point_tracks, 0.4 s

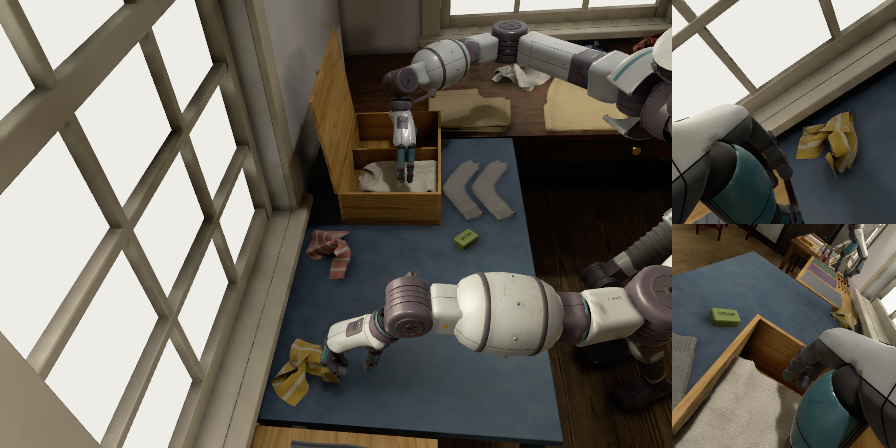R 224 -183 1700, 12 75 65, -14 66 -74, 106, tips 21 -5 153, 30 121 154, 6 121 154. L 41 292 1136, 11 73 67, 99 0 -17, 31, tips 21 -32 153, 30 -84 154, 6 -83 155. Base. Camera 1156, -11 -73 -67
0: (405.6, 131.1, 1.622)
1: (407.8, 152.8, 1.746)
2: (405.9, 176.3, 1.653)
3: (0.021, -0.005, 0.153)
4: (0.030, 0.121, 0.154)
5: (0.006, 0.121, 0.154)
10: (349.1, 328.5, 1.056)
11: (366.8, 363.7, 1.132)
12: (342.7, 362.6, 1.141)
13: (0.021, -0.032, 0.153)
14: (0.030, -0.084, 0.154)
15: (0.006, -0.083, 0.155)
base: (0.000, 0.000, 0.000)

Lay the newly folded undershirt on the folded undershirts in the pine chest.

0: (420.6, 136.2, 1.627)
1: (421.9, 157.7, 1.751)
2: (420.9, 181.1, 1.658)
10: (349.3, 328.8, 1.056)
11: (367.1, 364.0, 1.133)
12: (342.8, 362.9, 1.141)
15: (0.006, -0.084, 0.155)
